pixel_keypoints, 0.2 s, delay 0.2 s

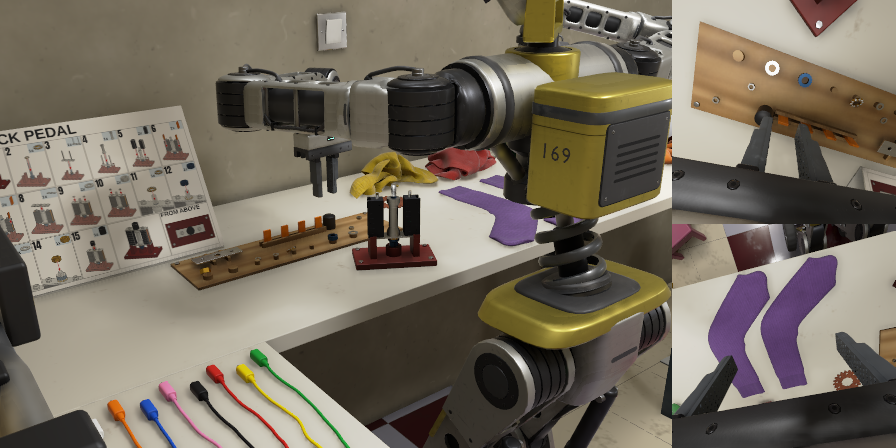R 391 -225 1389, 3 93 35, -82 22 -52, 110. L -22 -71 1380, 3 94 35, -76 25 -60, 27. Base. Camera 1347, -3 -93 -36

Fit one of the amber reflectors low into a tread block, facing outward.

R695243500 L478379517471468519490461516
